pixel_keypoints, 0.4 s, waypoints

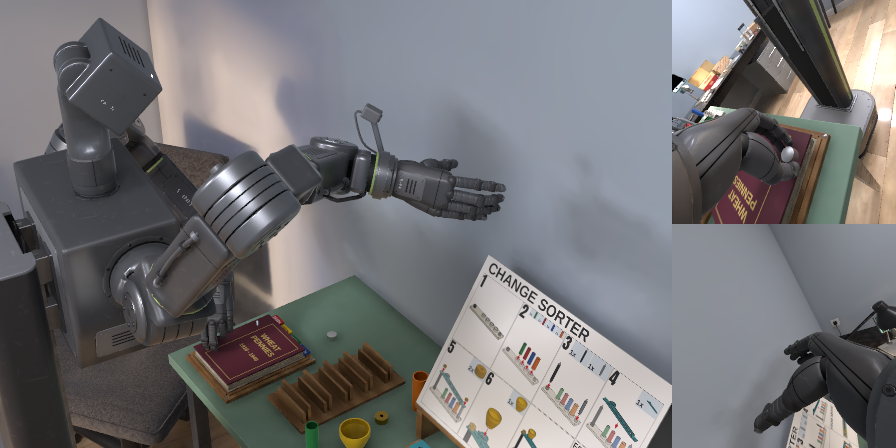R 191 -64 1545, 81 -8 58, 55 42 -72, 81, tips 13 -10 103, 18 89 104, 3 90 105, -11 90 102, -24 88 86. L -244 228 2216, 1 83 56, 2 -56 83, 22, tips 12 -22 104, 20 -56 105, 5 -57 105, -8 -34 55, -18 -33 50. Base. Camera 2208, -2 -83 -56

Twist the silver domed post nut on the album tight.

R569437500 L372597501374665496379673505t502482495i499509498m500509497r500500498l500500498 B500500500
